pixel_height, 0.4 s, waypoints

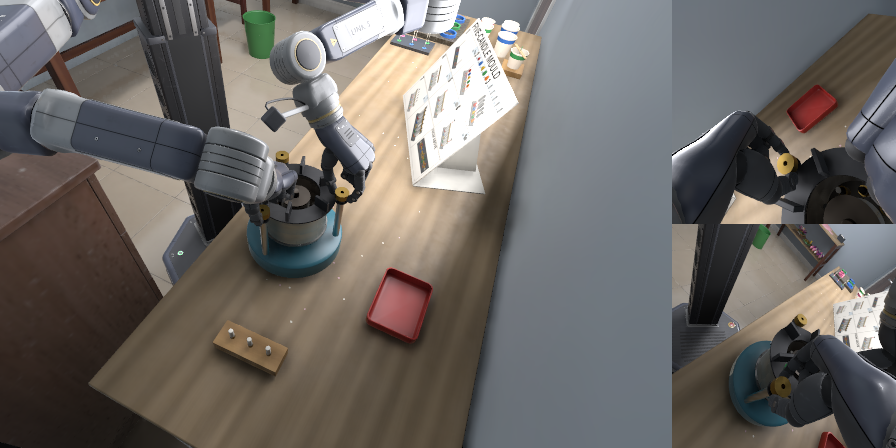R -80 481 411, 0 100 0, 17 -1 99, 10, tips 16 29 124, 15 65 125, 6 45 63, -10 43 56, -22 42 51. L 59 480 467, 0 100 0, -86 0 50, 11, tips 14 -28 124, 15 -64 125, 7 -45 62, -10 -43 56, -22 -42 51. Base. Camera 649, 8 77 63, 100 -10 0

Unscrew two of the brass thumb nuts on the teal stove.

R262211167500483500490t500520494i504480493m500500500r500499501l501500501 L341192169501483500489t504480494i503518494m500500500r500500500l501500501 B500500500
